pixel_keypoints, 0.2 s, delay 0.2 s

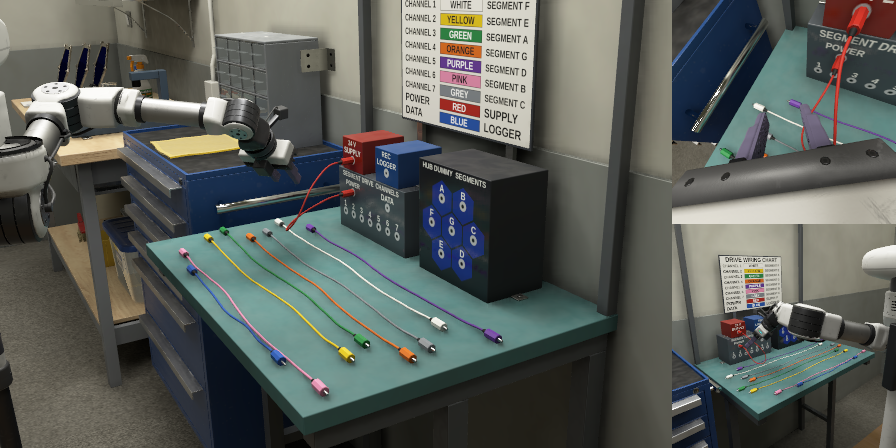R -111 -104 1641, 34 45 82, 90 10 -43, 42. Base. Camera 563, -4 -95 -32

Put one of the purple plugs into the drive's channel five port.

R450427523448466521475466530
